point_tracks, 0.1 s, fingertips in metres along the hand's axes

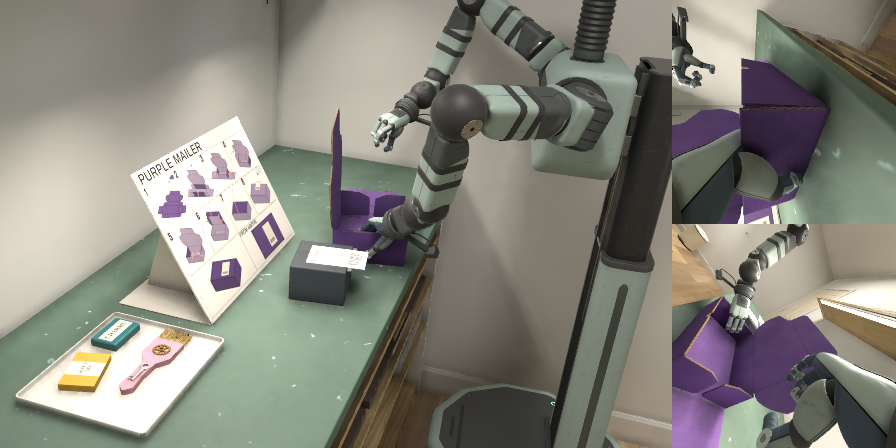R 109 -184 1734, -48 87 13, -43 -10 -90, 30, tips 13 10 91, 13 69 91, 5 36 63, -8 34 55. L 59 66 1518, -62 71 33, 6 45 -89, 5, tips 14 -31 104, 17 -48 103, 4 -49 105, -11 -51 102. Base. Camera 699, 7 -91 -41
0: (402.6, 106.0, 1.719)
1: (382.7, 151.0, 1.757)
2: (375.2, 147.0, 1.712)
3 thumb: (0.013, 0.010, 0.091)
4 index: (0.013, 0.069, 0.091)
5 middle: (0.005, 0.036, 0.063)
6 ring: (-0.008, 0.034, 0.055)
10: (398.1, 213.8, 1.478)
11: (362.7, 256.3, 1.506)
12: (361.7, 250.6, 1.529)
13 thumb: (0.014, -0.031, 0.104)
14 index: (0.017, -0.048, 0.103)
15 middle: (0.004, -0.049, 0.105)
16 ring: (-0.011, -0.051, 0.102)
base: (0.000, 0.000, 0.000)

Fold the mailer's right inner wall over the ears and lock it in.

0: (406.8, 107.0, 1.759)
1: (386.2, 150.0, 1.801)
2: (378.4, 146.4, 1.758)
4 index: (0.013, 0.068, 0.091)
5 middle: (0.005, 0.037, 0.063)
6 ring: (-0.008, 0.034, 0.056)
10: (397.6, 218.3, 1.481)
11: (361.4, 259.5, 1.510)
12: (360.6, 255.0, 1.528)
13 thumb: (0.015, -0.050, 0.096)
14 index: (0.017, -0.043, 0.102)
15 middle: (0.004, -0.043, 0.102)
16 ring: (-0.010, -0.047, 0.101)
